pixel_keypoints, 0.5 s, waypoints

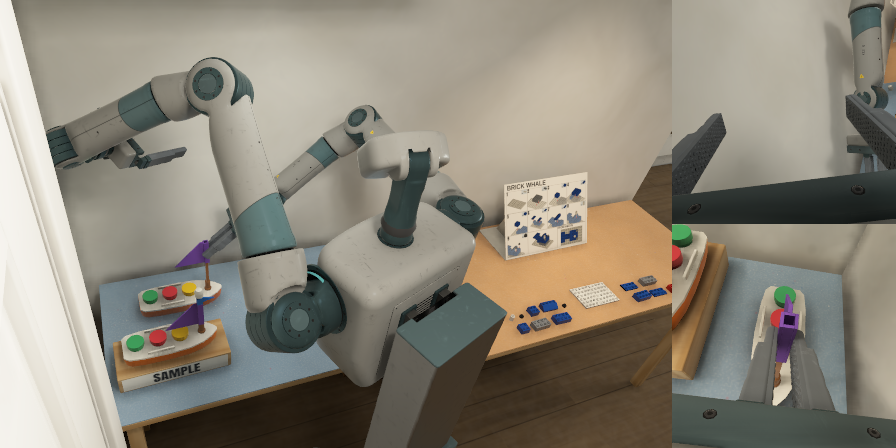R -386 82 1608, -76 63 15, -37 -62 69, 14. L -411 -219 1270, 45 -27 85, 67 73 -12, 128. Camera 1317, 11 -77 -63

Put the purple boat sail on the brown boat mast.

R400531530373571532371563528 L286371500
